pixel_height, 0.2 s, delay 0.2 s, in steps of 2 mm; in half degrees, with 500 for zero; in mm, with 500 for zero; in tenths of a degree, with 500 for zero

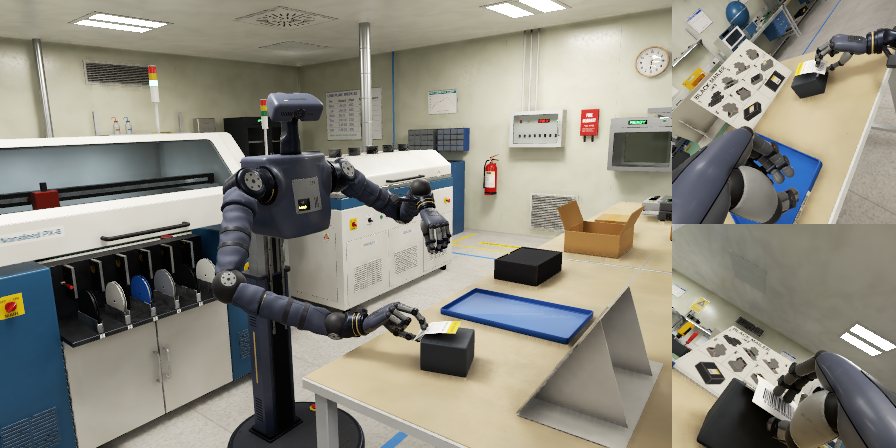R 191 503 1162, 82 42 -38, 38 -91 -18, 23, tips 15 27 125, 24 66 126, 6 65 126, -10 40 65, -22 39 59. L 299 393 1561, 3 100 -10, -25 10 96, 12, tips 15 -33 124, 21 -60 126, 4 -60 125, -12 -61 121, -28 -63 109. Base. Camera 1428, -1 19 98, 100 3 0

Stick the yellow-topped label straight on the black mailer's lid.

R417330463500499500501t501500500i500501500m500500500r500500502l500500501 L430248518500500500501t500500500i500501499m500500500r500500500l500500500 B500500500
